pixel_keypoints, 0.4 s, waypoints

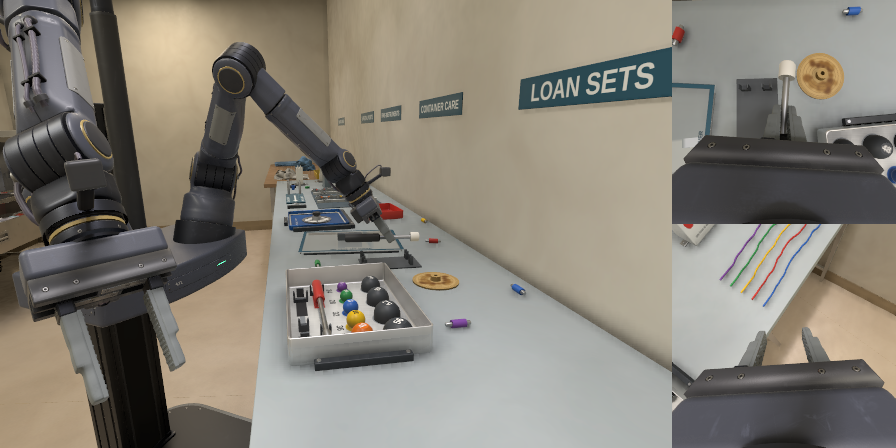R -169 124 332, 46 86 -24, -71 19 -68, 51. L 138 32 1009, 59 79 18, -3 25 -97, 9. Base. Camera 366, -3 -97 -24

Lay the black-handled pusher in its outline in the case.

R259533500343691500255745500 L506465443531530419535527410 B500500500
